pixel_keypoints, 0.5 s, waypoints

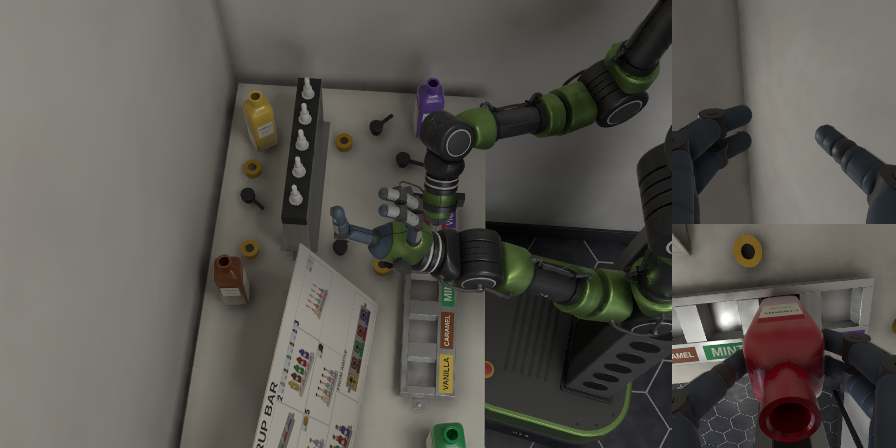R 188 -1 1519, 1 39 92, 8 -92 38, 49, tips 0 -32 145, 12 33 146, -12 33 146. L 35 -18 978, -48 -37 -79, -88 18 45, 50, tips 0 34 146, 12 -33 147, -12 -33 147. Base. Camera 1548, -1 -41 -91

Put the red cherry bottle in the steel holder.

R599471518593526519593489515t500527491i500477494m500477494 L565527500500486501553469499t500500500i500500500m500500500
